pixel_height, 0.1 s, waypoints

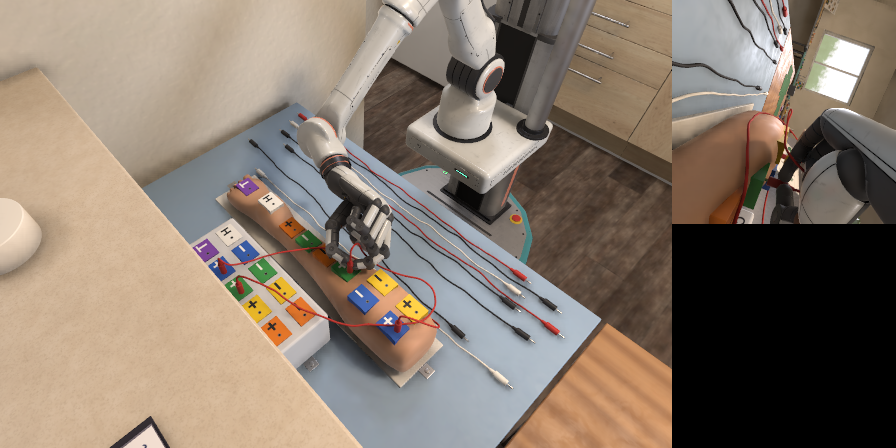R 4 729 466, -28 32 -90, 95 -4 -31, 0, tips 21 51 155, 26 75 159, 10 64 89, -14 62 79, -31 59 72. Base. Camera 860, -3 79 62, 100 3 0

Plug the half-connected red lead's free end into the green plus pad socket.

R350270117501500500500t507526486i506475482m500500500r500500500l500500501 B500500500
